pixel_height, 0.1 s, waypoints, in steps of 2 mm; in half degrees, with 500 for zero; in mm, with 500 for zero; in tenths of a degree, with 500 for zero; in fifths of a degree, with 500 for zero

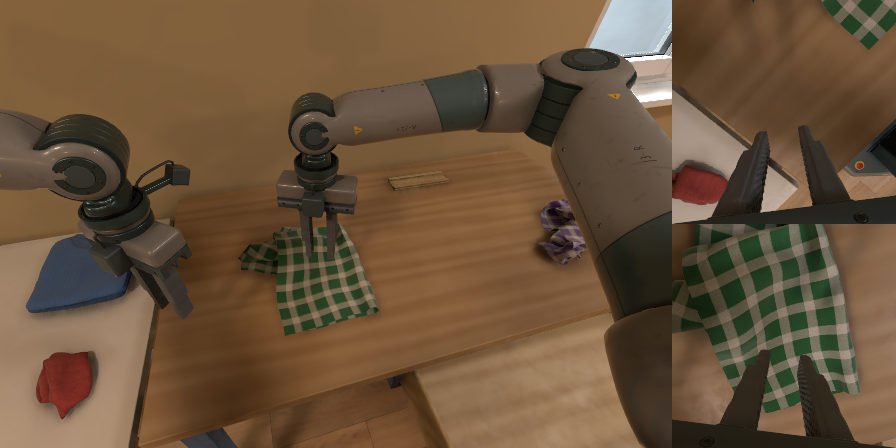R -30 446 426, 0 100 0, 99 0 -16, 30. L -255 420 285, 0 100 0, 91 0 -41, 32. Base. Head -14 41. Camera 1384, 0 66 75, 100 0 0

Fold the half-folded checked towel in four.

R311264466500512500500 L146309480500506500500 B500500500 E495502
